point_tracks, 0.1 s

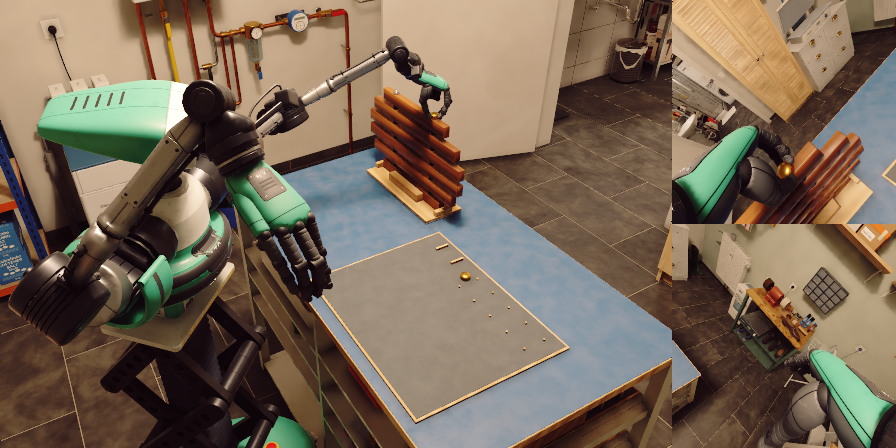R -57 49 797, 4 81 59, 69 40 -60, 96, tips 15 -12 123, 21 106 124, 4 106 125, -13 107 122, -28 104 102. L 274 -306 1739, 5 81 59, -97 18 -15, 16, tips 16 -32 124, 25 -60 125, 5 -66 125, -10 -43 56, -22 -42 51. Base. Camera 1096, -5 -81 -58
0: (281.6, 181.6, 0.727)
1: (262.2, 242.2, 0.832)
2: (321.4, 281.7, 0.762)
3: (0.015, -0.012, 0.123)
4: (0.021, 0.106, 0.124)
5: (0.004, 0.106, 0.125)
6: (-0.013, 0.107, 0.122)
7: (-0.028, 0.104, 0.102)
10: (435.1, 72.4, 1.668)
11: (427.1, 114.2, 1.736)
12: (439.4, 112.3, 1.742)
13: (0.016, -0.032, 0.124)
14: (0.025, -0.060, 0.125)
15: (0.005, -0.066, 0.125)
16: (-0.010, -0.043, 0.056)
17: (-0.022, -0.042, 0.051)
base: (0.000, 0.000, 0.000)

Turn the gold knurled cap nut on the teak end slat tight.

0: (281.8, 180.9, 0.727)
1: (262.4, 241.6, 0.833)
2: (321.6, 281.0, 0.763)
10: (434.8, 72.7, 1.670)
11: (427.4, 115.1, 1.734)
12: (439.1, 111.8, 1.747)
13: (0.015, -0.031, 0.124)
14: (0.025, -0.061, 0.124)
15: (0.005, -0.068, 0.125)
16: (-0.011, -0.043, 0.056)
17: (-0.021, -0.042, 0.051)
